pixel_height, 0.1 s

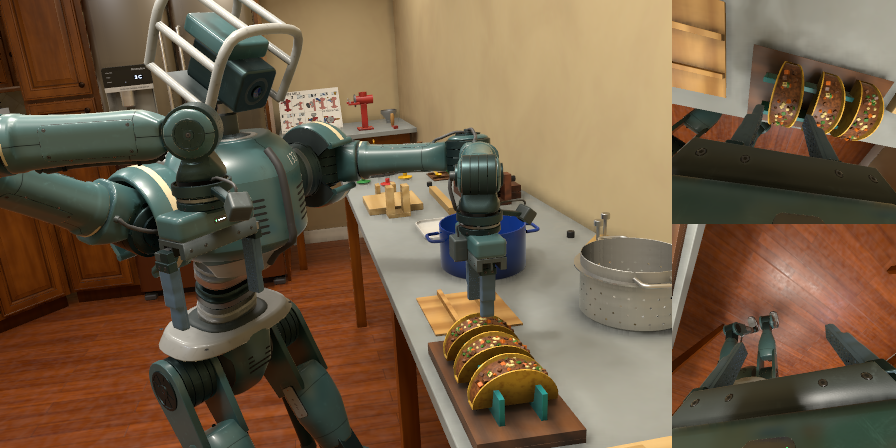R -171 285 654, -1 100 -1, -62 -1 -78, 110. L 195 416 858, -1 100 0, 9 0 -100, 55. Base. Camera 543, -3 29 96, 100 10 0

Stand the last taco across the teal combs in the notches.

R219299258 L479277167500500500500
